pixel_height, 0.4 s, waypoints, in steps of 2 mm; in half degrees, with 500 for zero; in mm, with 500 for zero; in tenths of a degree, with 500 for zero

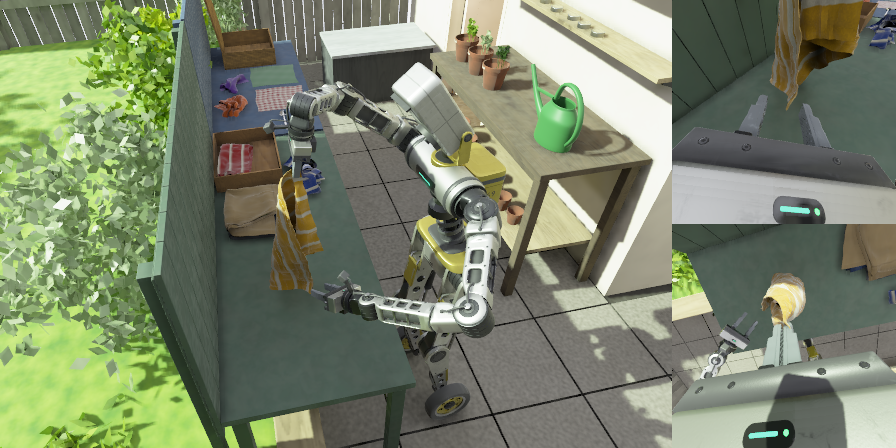R -136 795 1120, -18 98 -1, -20 -2 98, 2. L -77 1130 968, -69 37 63, 72 24 65, 45. Base. Camera 2112, -2 66 75, 100 3 0

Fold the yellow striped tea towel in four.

R295173656500500500498 L328287488510478493500 B500500500
